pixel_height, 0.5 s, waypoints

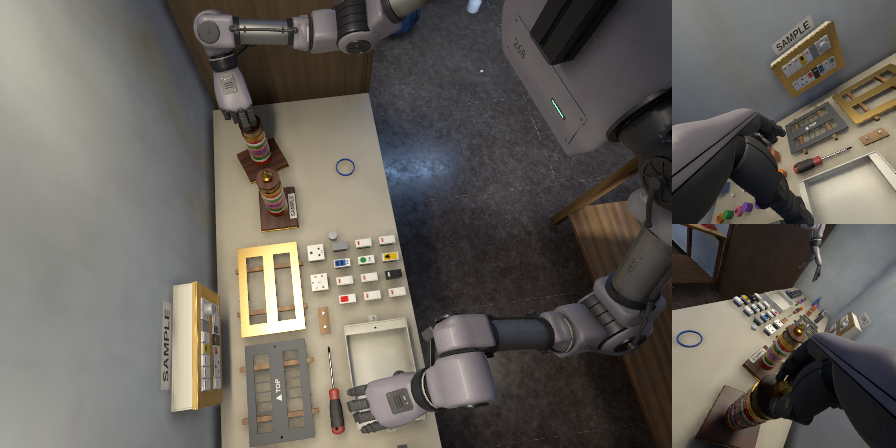R -231 835 619, 0 100 0, 31 0 -95, 22, tips 15 28 125, 22 64 125, 5 65 125, -11 40 66, -27 38 59. L 86 804 -31, 0 100 0, 95 0 30, 96, tips 15 12 123, 26 -105 124, 5 -106 125, -16 -106 122, -40 -102 103. Base. Camera 1062, 0 93 36, 100 0 0

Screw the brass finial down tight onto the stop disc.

R248117227500543500484t501510497i500495499m500495498r500500496l500500497 L381387258
